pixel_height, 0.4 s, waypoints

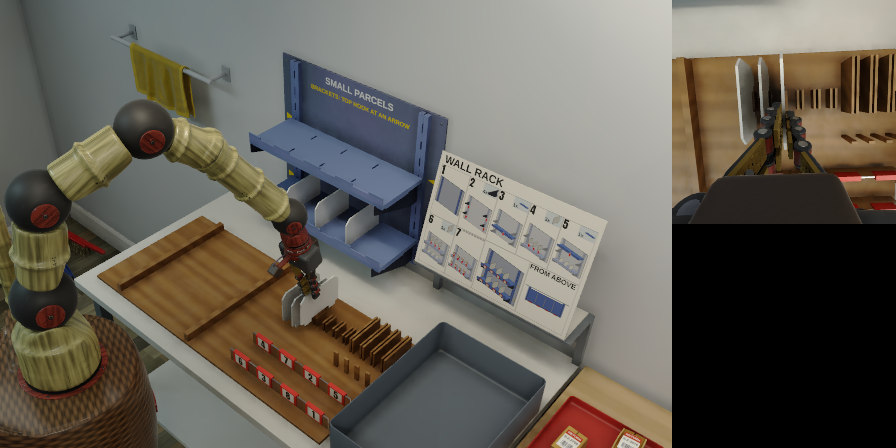R -48 1291 1440, 17 97 19, 75 0 -67, 3. Camera 1425, 0 60 80, 100 -1 0

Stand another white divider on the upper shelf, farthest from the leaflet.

R310261223500500500497
